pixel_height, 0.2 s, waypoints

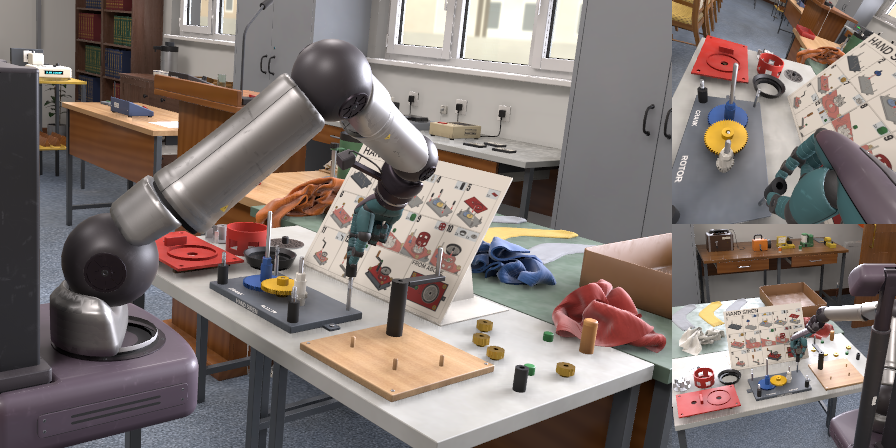R 62 387 1395, -23 97 -6, -15 2 99, 7, tips 17 29 124, 17 57 125, 7 45 62, -10 43 56, -22 42 51. Base. Camera 489, 2 23 97, 100 -8 0

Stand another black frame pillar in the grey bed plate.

R352259095500500500493t503517495i501486494m500500500r500499500l501499500 B500500500
